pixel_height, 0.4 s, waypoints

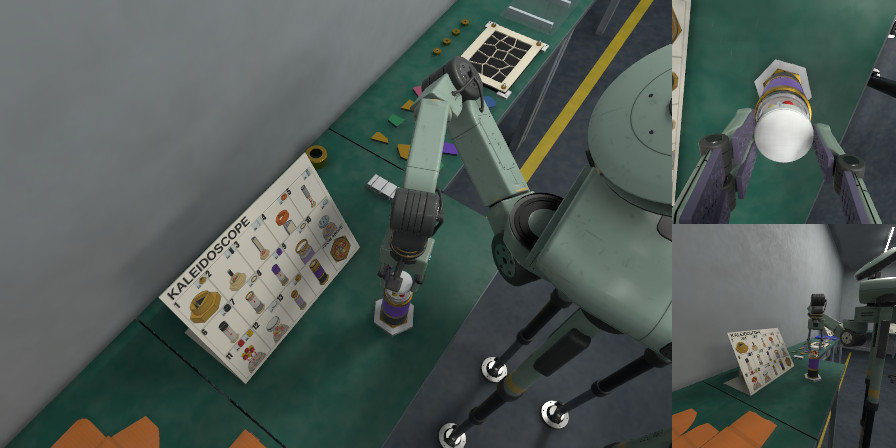R 104 895 419, 0 100 0, 93 0 -38, 46. Base. Camera 1088, -2 85 52, 100 3 0

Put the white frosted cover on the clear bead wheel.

R400279191500500500495 B499500500
